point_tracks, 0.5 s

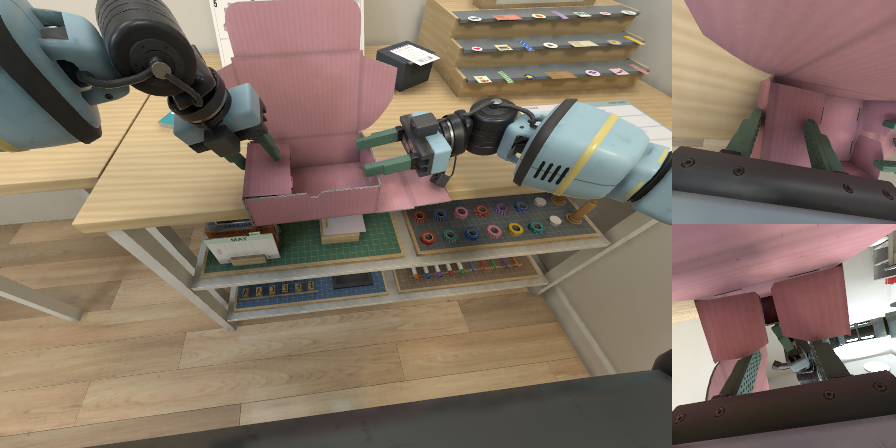R 53 -117 447, -97 22 4, 16 79 -59, 59. L -134 -114 444, 22 28 93, 96 -21 -17, 51. Base. Camera 1162, 0 -60 -80
0: (435.1, 138.5, 0.443)
1: (361.1, 141.0, 0.470)
2: (371.7, 170.5, 0.424)
10: (209.4, 107.1, 0.332)
11: (276.1, 151.0, 0.438)
12: (237.8, 161.4, 0.450)
base: (0.000, 0.000, 0.000)

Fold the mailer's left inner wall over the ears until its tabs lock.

0: (433.9, 141.7, 0.448)
1: (360.8, 144.5, 0.477)
2: (371.4, 174.0, 0.430)
10: (241.2, 128.5, 0.346)
11: (277.0, 162.5, 0.467)
12: (241.6, 165.7, 0.461)
